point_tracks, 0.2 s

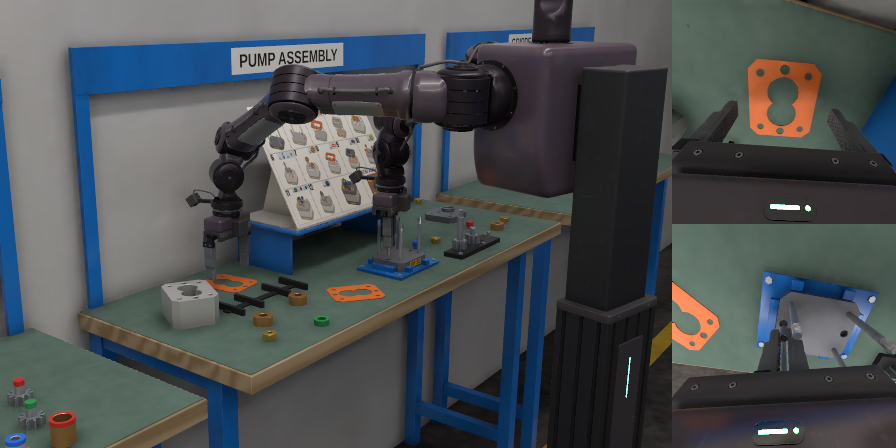R 123 40 1886, 0 97 25, 38 -23 89, 9. L -238 95 1810, -1 97 25, 49 -21 85, 110. Base. Camera 1444, 1 -97 -26
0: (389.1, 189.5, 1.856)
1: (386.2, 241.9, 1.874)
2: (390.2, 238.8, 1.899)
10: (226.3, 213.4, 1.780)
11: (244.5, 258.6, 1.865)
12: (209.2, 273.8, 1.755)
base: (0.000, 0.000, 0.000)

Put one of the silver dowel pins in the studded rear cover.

0: (388.9, 191.2, 1.856)
1: (386.5, 243.1, 1.877)
2: (389.4, 240.8, 1.896)
10: (226.2, 213.4, 1.780)
11: (244.5, 258.7, 1.865)
12: (209.1, 273.8, 1.755)
